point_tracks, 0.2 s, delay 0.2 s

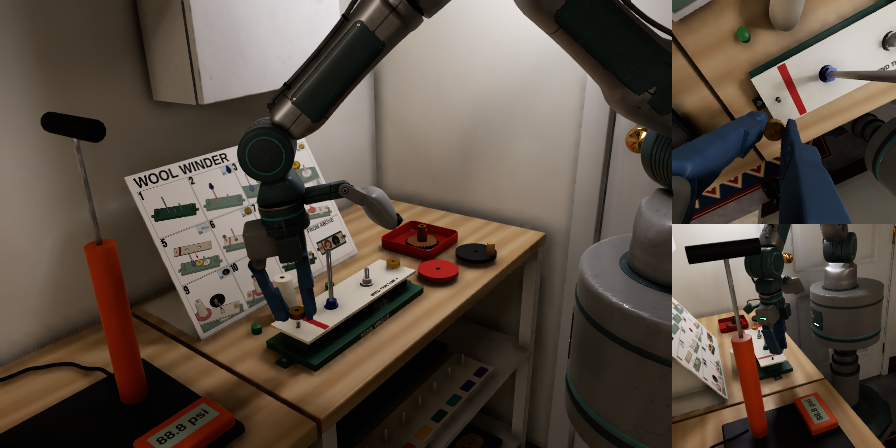R -47 127 831, 17 92 36, 98 -20 3, 23. Base. Camera 517, -6 -93 -37
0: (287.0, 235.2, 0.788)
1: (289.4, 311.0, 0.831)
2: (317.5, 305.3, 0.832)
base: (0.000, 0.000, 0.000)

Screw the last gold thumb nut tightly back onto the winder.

0: (286.6, 236.6, 0.817)
1: (293.1, 308.6, 0.861)
2: (312.1, 302.4, 0.868)
